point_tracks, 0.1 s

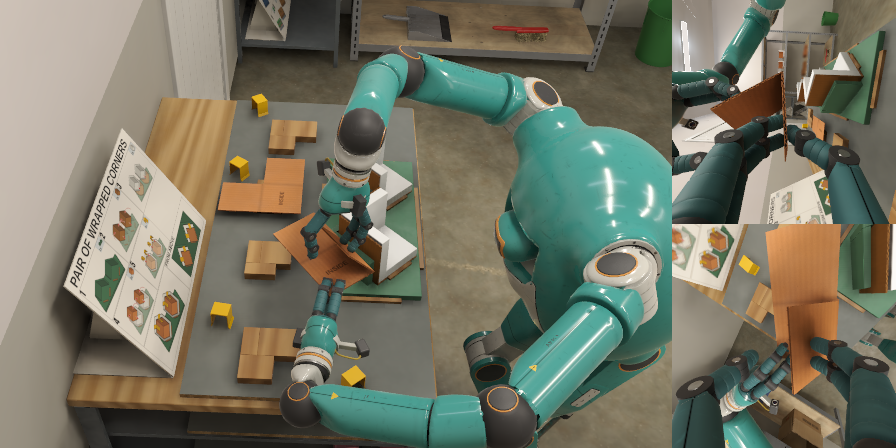R -8 38 1268, -20 76 62, 81 -22 54, 57, tips 0 -37 145, 12 37 147, -12 37 147. L -3 113 1297, 20 -69 69, -4 70 71, 0, tips 0 8 144, 12 -6 146, -12 -4 146. Base. Camera 1228, 4 -70 -71
0: (345.1, 189.7, 1.194)
1: (311.8, 250.4, 1.248)
2: (348.4, 239.6, 1.289)
3: (0.000, -0.037, 0.145)
4: (0.012, 0.037, 0.147)
5: (-0.012, 0.037, 0.147)
10: (318.2, 342.7, 1.213)
11: (332.8, 291.1, 1.304)
12: (333.3, 283.9, 1.289)
13: (0.000, 0.008, 0.144)
14: (0.012, -0.006, 0.146)
15: (-0.012, -0.004, 0.146)
base: (0.000, 0.000, 0.000)

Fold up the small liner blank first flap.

0: (337.4, 208.0, 1.196)
1: (304.0, 267.6, 1.249)
2: (340.2, 256.9, 1.290)
4: (0.012, 0.036, 0.147)
5: (-0.012, 0.036, 0.146)
10: (318.3, 342.5, 1.213)
11: (333.0, 291.0, 1.303)
12: (333.5, 283.7, 1.289)
13: (0.000, -0.021, 0.124)
14: (0.012, 0.019, 0.132)
15: (-0.012, 0.019, 0.132)
